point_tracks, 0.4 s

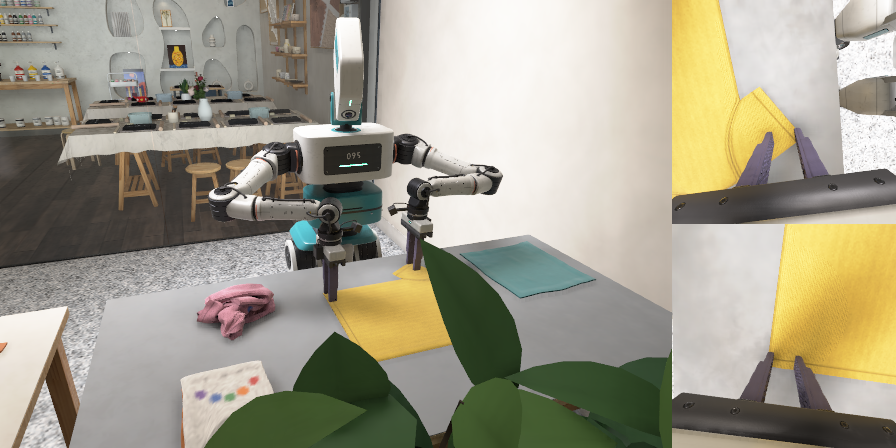R -17 203 1293, 0 92 38, 32 36 -87, 36. L 257 131 1468, -1 92 38, -32 -36 87, 36. Base. Camera 1478, 0 -92 -38
0: (329.2, 255.5, 1.247)
1: (326.4, 287.6, 1.318)
2: (332.3, 297.1, 1.269)
10: (415.0, 229.2, 1.423)
11: (408.3, 258.7, 1.493)
12: (416.4, 266.2, 1.444)
base: (0.000, 0.000, 0.000)

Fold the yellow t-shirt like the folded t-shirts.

0: (329.8, 257.1, 1.242)
1: (327.7, 290.6, 1.305)
2: (331.7, 297.1, 1.272)
10: (415.8, 230.8, 1.418)
11: (410.2, 261.2, 1.483)
12: (416.1, 266.8, 1.446)
